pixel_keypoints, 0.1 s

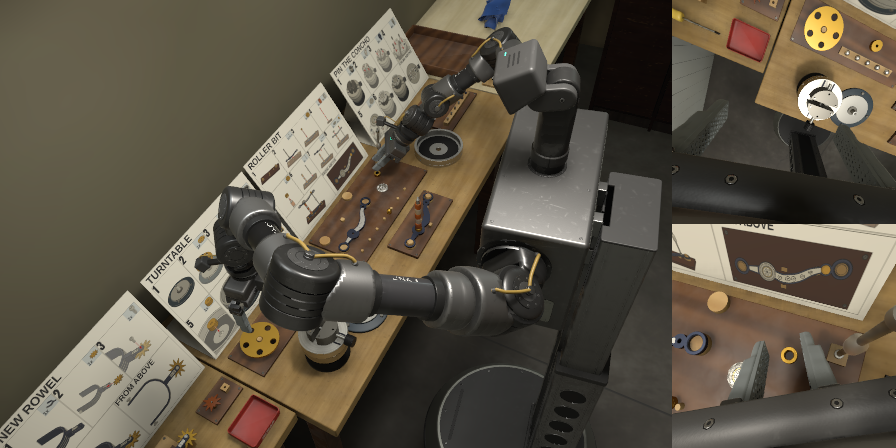R 131 -197 1943, -55 54 64, 1 -76 65, 34. L -160 164 1257, 12 65 75, 36 -73 58, 110. Base. Camera 2261, -12 -65 -75

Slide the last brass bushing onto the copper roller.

R563376504 L409565500 B500500500
